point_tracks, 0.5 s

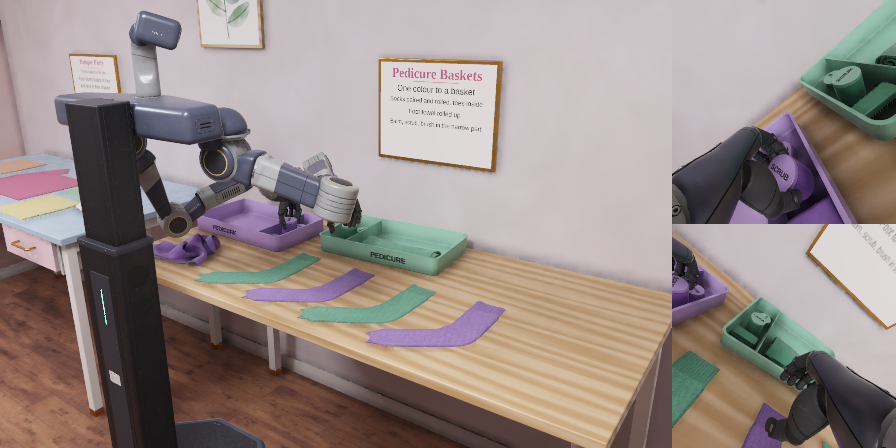R 11 4 1844, 2 94 33, 61 -27 74, 55, tips 15 11 124, 21 82 126, 4 82 126, -12 82 121, -27 85 109. L -160 -5 2136, 7 92 38, -62 33 -71, 47, tips 17 -16 124, 21 -77 125, 4 -78 125, -12 -72 122, -28 -74 109. Base. Camera 751, -2 -95 -32
0: (338.1, 186.2, 1.804)
1: (331.0, 227.9, 1.816)
2: (346.2, 221.1, 1.872)
3: (0.015, 0.011, 0.124)
4: (0.021, 0.082, 0.126)
5: (0.004, 0.082, 0.126)
6: (-0.012, 0.082, 0.121)
7: (-0.027, 0.085, 0.109)
10: (285.9, 189.1, 2.090)
11: (282.7, 224.7, 2.112)
12: (295.5, 218.4, 2.159)
13: (0.017, -0.016, 0.124)
14: (0.021, -0.077, 0.125)
15: (0.004, -0.078, 0.125)
16: (-0.012, -0.072, 0.122)
17: (-0.028, -0.074, 0.109)
base: (0.000, 0.000, 0.000)

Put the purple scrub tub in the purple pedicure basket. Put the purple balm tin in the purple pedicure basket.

4: (0.021, 0.081, 0.126)
10: (285.8, 189.5, 2.091)
11: (284.1, 224.4, 2.118)
12: (294.0, 219.4, 2.154)
13: (0.017, -0.037, 0.120)
14: (0.021, -0.066, 0.124)
15: (0.005, -0.071, 0.123)
16: (-0.012, -0.072, 0.121)
